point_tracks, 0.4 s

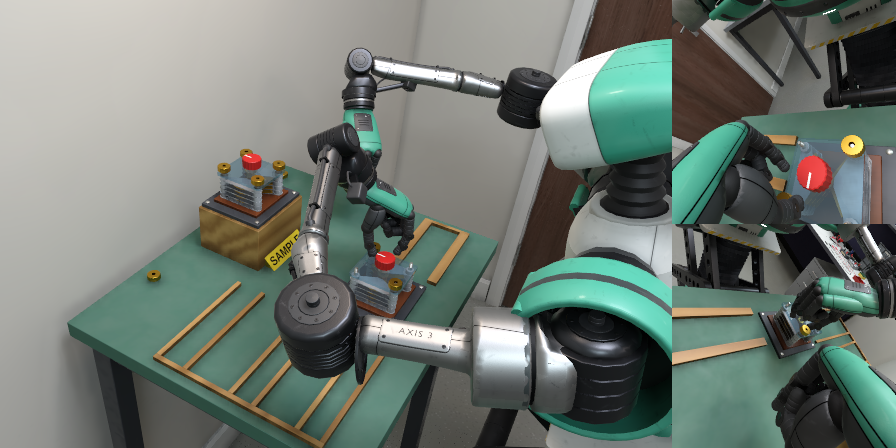R 55 -85 1193, -9 82 57, 15 58 -80, 0, tips 21 44 80, 18 48 125, 6 44 74, -10 40 66, -23 39 60. L 86 43 1050, -8 82 57, -98 3 -19, 17, tips 16 -24 125, 15 -68 126, 6 -43 74, -10 -40 66, -21 -39 60. Base. Camera 709, 8 -82 -57
0: (370.7, 124.3, 1.124)
1: (362.2, 177.3, 1.201)
2: (364.0, 182.5, 1.185)
3: (0.021, 0.044, 0.080)
4: (0.018, 0.048, 0.125)
5: (0.006, 0.044, 0.074)
6: (-0.010, 0.040, 0.066)
7: (-0.023, 0.039, 0.060)
10: (394.2, 188.6, 0.982)
11: (374.6, 248.3, 1.046)
12: (395.2, 247.4, 1.053)
13: (0.016, -0.024, 0.125)
14: (0.015, -0.068, 0.126)
15: (0.006, -0.043, 0.074)
16: (-0.010, -0.040, 0.066)
17: (-0.021, -0.039, 0.060)
base: (0.000, 0.000, 0.000)

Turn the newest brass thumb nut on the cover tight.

0: (370.6, 124.3, 1.125)
1: (362.1, 177.3, 1.201)
2: (364.0, 182.6, 1.185)
4: (0.017, 0.048, 0.125)
7: (-0.022, 0.039, 0.061)
10: (380.0, 177.1, 1.009)
11: (362.0, 235.9, 1.074)
12: (381.9, 235.1, 1.080)
13: (0.013, -0.025, 0.124)
14: (0.015, -0.069, 0.126)
15: (0.007, -0.043, 0.073)
16: (-0.010, -0.040, 0.065)
